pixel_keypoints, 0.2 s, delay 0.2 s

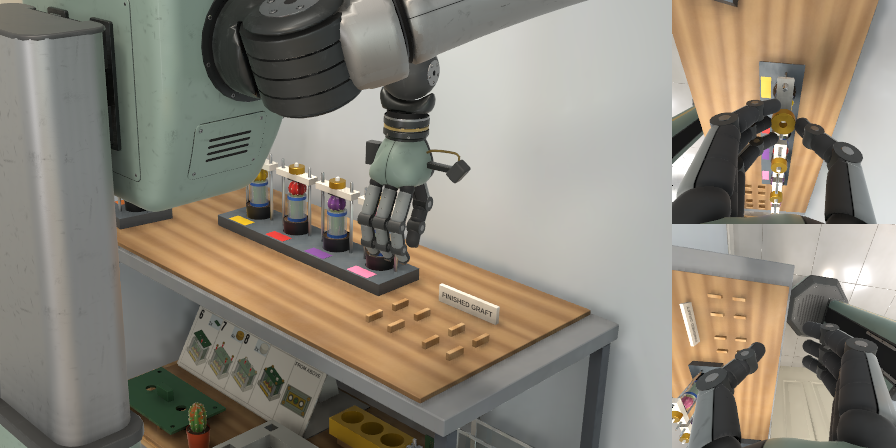R 87 24 1378, -2 95 33, -57 25 -78, 44, tips 0 -32 145, 23 29 146, 0 30 147, -23 29 146. L -147 -165 1945, -2 94 34, 73 -22 65, 25, tips 0 21 145, 23 -13 146, 0 -22 147, -23 -13 146. Base. Camera 1578, 1 -93 -36

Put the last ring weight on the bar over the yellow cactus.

R567397500575515501550535499t500500500i500499500m500500500r500500500 L422283501428374498416378503t500493498i500502499m500509498r500502499 B500500500
